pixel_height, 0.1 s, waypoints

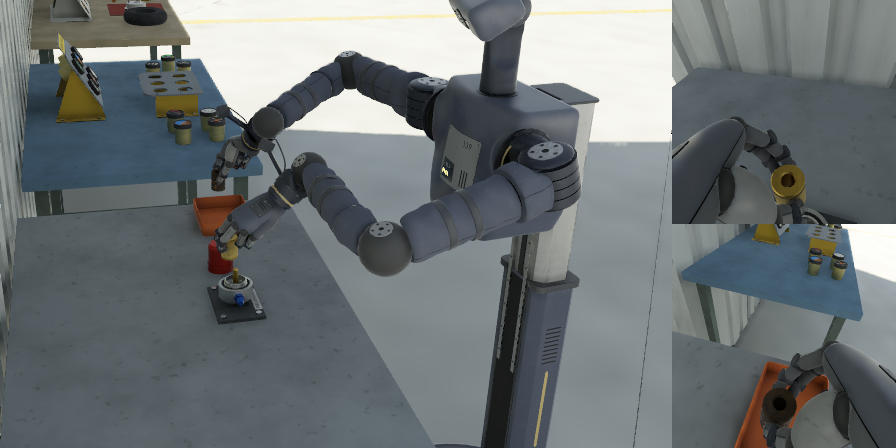R -254 812 2022, -46 88 -9, -20 0 98, 27, tips 15 26 124, 24 68 125, 6 68 125, -10 42 56, -22 42 51. L -185 798 1631, -41 85 33, 64 1 77, 27, tips 15 -26 124, 23 -68 125, 6 -68 125, -10 -43 56, -22 -42 51. Base. Camera 962, 2 42 91, 100 -4 0

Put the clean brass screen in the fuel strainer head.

R217180112500512500485t502516495i499492498m500493498r500499501l500500500 L235246139501505499486t501486497i499508498m500508497r500500500l500500500 B500500500
